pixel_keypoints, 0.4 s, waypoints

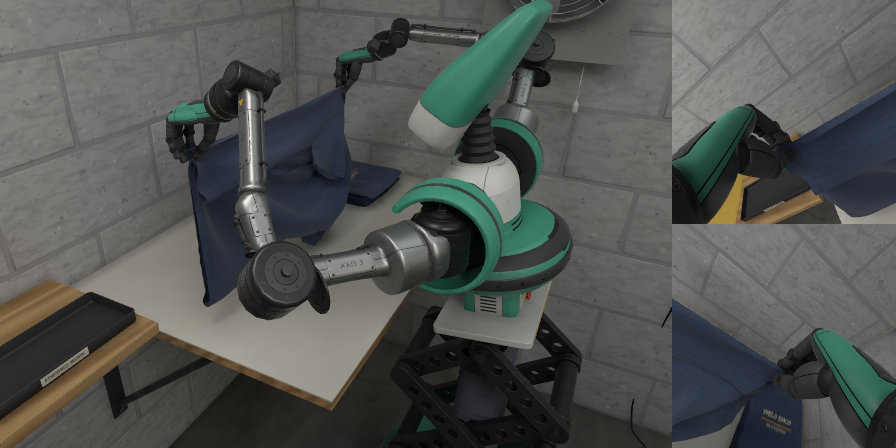R 18 -375 1478, -25 79 56, -85 -46 27, 0, tips 16 42 124, 22 53 127, 2 54 128, -13 47 121, -27 49 110. L -269 -134 1004, -25 76 60, 84 48 -26, 0, tips 17 -41 123, 21 -56 126, 5 -53 126, -13 -47 122, -28 -49 109. Base. Camera 1563, 1 -88 -47

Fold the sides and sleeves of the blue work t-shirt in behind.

R505250520496311521490307520t506539475i496472486m503482490r500500500l500501500 L350326530346411530339403529t503463478i498525488m500511493r500500500l500500500 B500500500
